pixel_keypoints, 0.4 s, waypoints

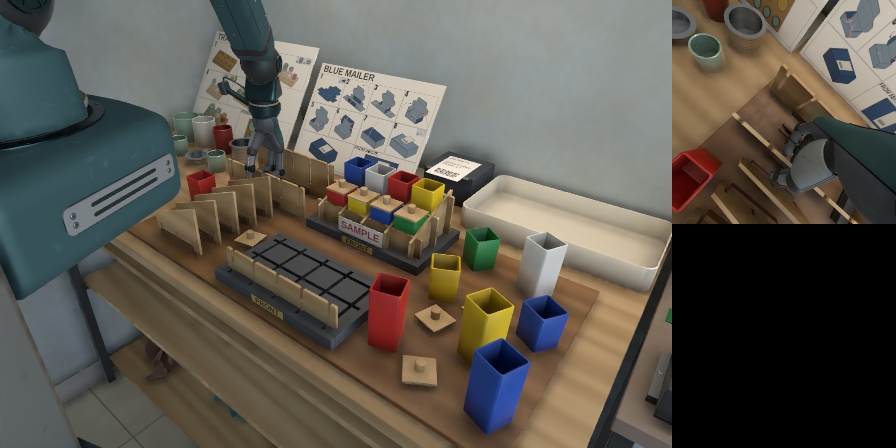R -178 -101 1015, -39 92 1, 51 21 83, 12, tips 15 38 124, 23 65 102, 3 67 107. Base. Camera 498, 0 -86 -51

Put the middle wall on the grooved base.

R439352500414426505420431495t502513495i500500500m500500500
